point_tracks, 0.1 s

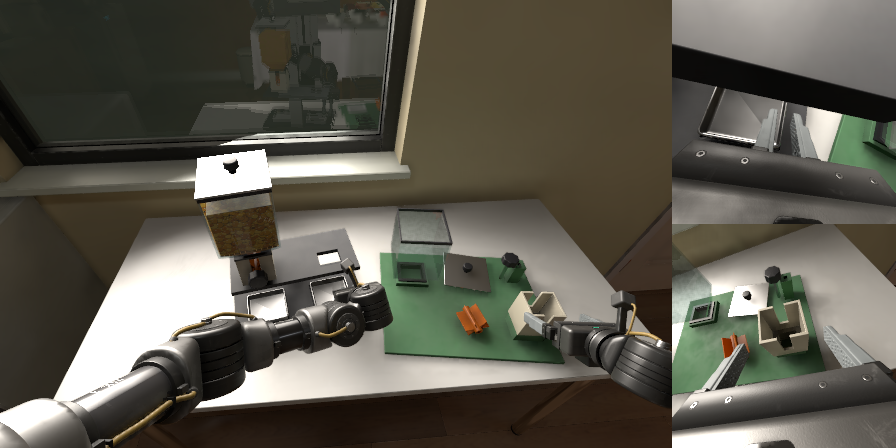R 462 199 682, 3 -7 100, 100 2 -3, 105. L 36 174 860, -17 3 98, 97 -17 18, 20. Base. Camera 757, 0 -73 -69
0: (601.6, 343.7, 0.562)
1: (526.0, 317.6, 0.684)
2: (586.9, 319.5, 0.680)
10: (359.9, 298.0, 0.742)
11: (355.8, 287.7, 0.864)
12: (341.2, 290.9, 0.857)
base: (0.000, 0.000, 0.000)

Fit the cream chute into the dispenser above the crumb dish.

0: (586.8, 335.9, 0.595)
1: (517.1, 312.6, 0.717)
2: (575.2, 314.4, 0.713)
10: (359.8, 297.8, 0.742)
11: (355.9, 287.6, 0.864)
12: (341.1, 290.8, 0.857)
